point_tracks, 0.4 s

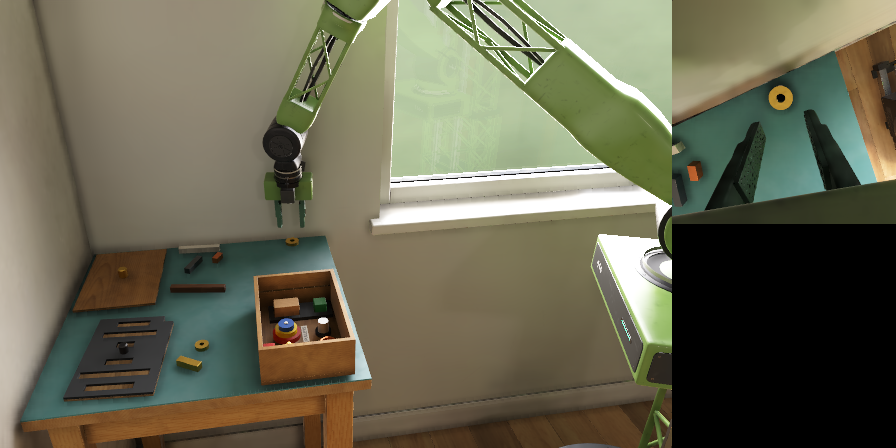R -111 2 1367, 1 81 58, 100 0 -1, 44. Base. Camera 681, 0 -89 -45
0: (287.7, 182.6, 1.297)
1: (277.5, 223.9, 1.367)
2: (303.3, 223.9, 1.366)
base: (0.000, 0.000, 0.000)

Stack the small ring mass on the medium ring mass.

0: (287.8, 187.1, 1.322)
1: (277.8, 226.9, 1.394)
2: (303.1, 226.9, 1.394)
